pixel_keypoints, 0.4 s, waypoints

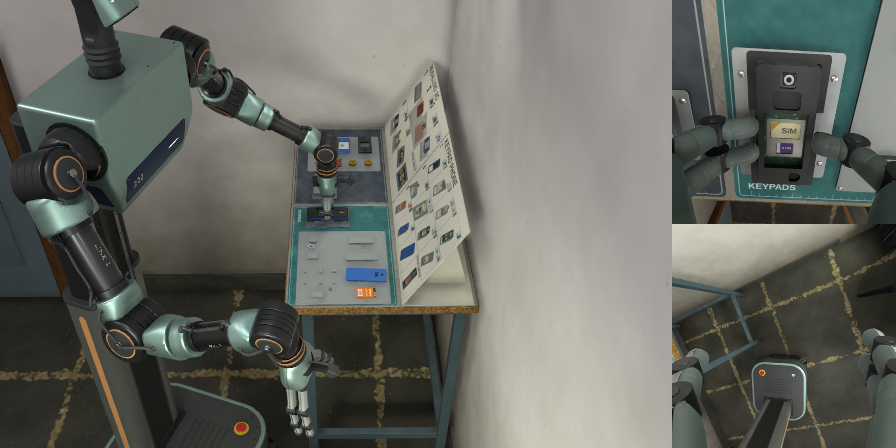R -38 322 1387, 27 64 72, -30 77 -56, 126, tips 0 -75 146, 12 74 147, -12 74 147. L -25 -38 2203, 1 75 67, 0 67 -75, 39, tips 0 30 129, 12 -27 130, -12 -27 130. Base. Camera 2269, -1 -75 -66

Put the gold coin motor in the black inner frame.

R459704500491701500466804500i500500500m500500500 L490432499491491498491468501t500501500i500499500m500499500 B500500500
